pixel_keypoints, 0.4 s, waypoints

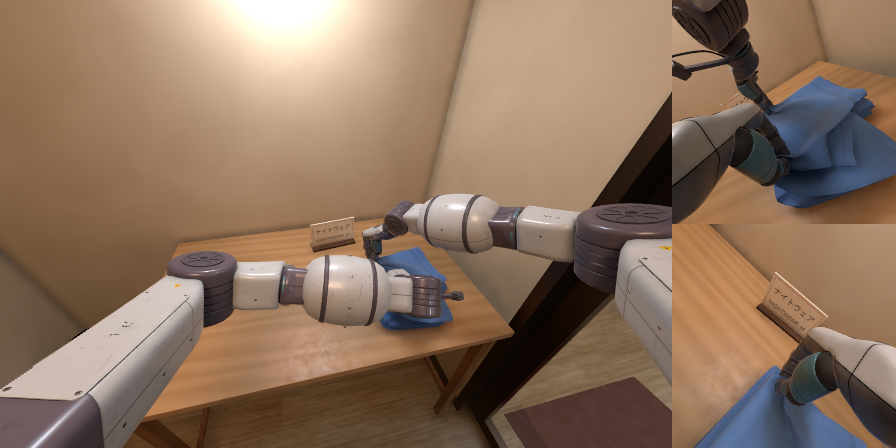R 142 130 934, 6 86 50, -45 -42 79, 0, tips 27 55 152, 26 77 157, 6 61 151. L 192 242 772, 4 74 67, 19 65 -73, 0, tips 19 -52 151, 27 -71 155, 6 -69 153. Base. Head 0 36. Camera 734, 0 -81 -58

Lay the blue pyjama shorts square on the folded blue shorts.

R534512503535554503532550503t499527487i503468487m500496498 L562582505557620503555612503t506473487i502522491m501508496 B500500500
